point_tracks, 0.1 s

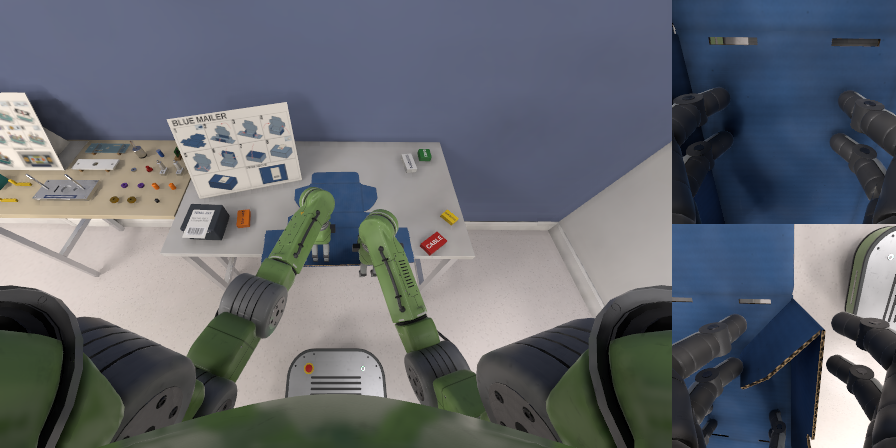R 98 114 815, -1 41 91, 3 91 -41, 60, tips 18 -34 146, 18 42 146, -18 42 146, -18 -41 146. L -50 78 881, 0 53 85, -1 -85 53, 77, tips 18 46 147, 18 -46 147, -18 -48 147, -18 46 147. Base. Head 0 58. Camera 805, 0 -53 -85
0: (370.1, 246.1, 0.706)
1: (364.1, 246.3, 0.832)
2: (366.1, 270.0, 0.799)
3: (0.018, -0.034, 0.146)
4: (0.018, 0.042, 0.146)
5: (-0.018, 0.042, 0.146)
6: (-0.018, -0.041, 0.146)
10: (318.9, 227.5, 0.780)
11: (321.1, 233.1, 0.907)
12: (320.5, 257.6, 0.856)
13: (0.018, 0.046, 0.147)
14: (0.018, -0.046, 0.147)
15: (-0.018, -0.048, 0.147)
16: (-0.018, 0.046, 0.147)
base: (0.000, 0.000, 0.000)
head: (0.000, 1.012)

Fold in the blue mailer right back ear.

0: (370.0, 245.8, 0.708)
1: (364.0, 245.1, 0.835)
2: (366.1, 270.9, 0.799)
3: (0.018, -0.040, 0.147)
4: (0.018, 0.042, 0.147)
5: (-0.018, 0.044, 0.146)
6: (-0.018, -0.044, 0.146)
10: (318.9, 230.2, 0.790)
11: (321.1, 237.2, 0.914)
12: (320.5, 257.8, 0.870)
14: (0.018, -0.037, 0.148)
15: (-0.018, -0.050, 0.147)
16: (-0.018, 0.056, 0.147)
head: (-0.002, 1.011)
